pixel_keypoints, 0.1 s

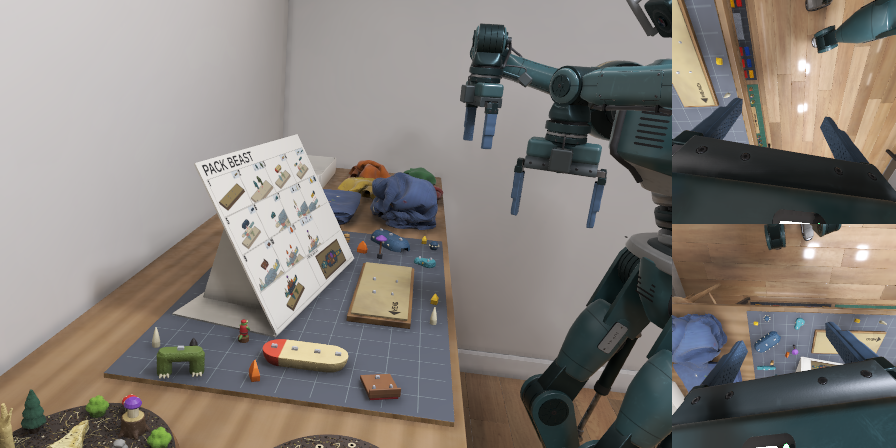R 308 -185 1345, -7 96 28, 11 28 -95, 110. L 361 -17 1030, -8 96 28, 91 18 -37, 110. Base. Camera 461, 7 -96 -28

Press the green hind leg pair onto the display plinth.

R646288500 L729378501757493502676475499
